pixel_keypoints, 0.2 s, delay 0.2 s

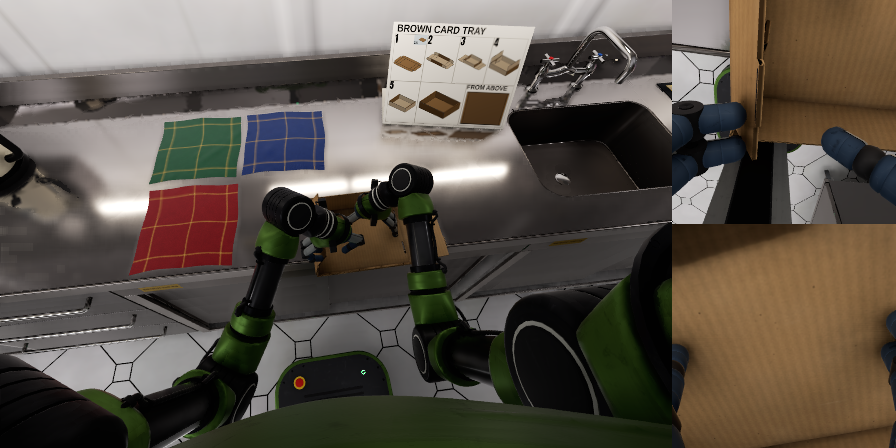R 93 14 857, 0 48 88, 100 2 -1, 126, tips 0 -75 146, 12 74 146, -12 74 147. L -8 72 741, 3 48 88, 99 -15 5, 45, tips 0 31 130, 12 -30 131, -12 -30 130. Base. Camera 773, 0 -48 -87

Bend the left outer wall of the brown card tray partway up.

R537466481511500484554503482t500516500i500484500m500485500 L483510496514536497465550497t500527516i500463518m500463518
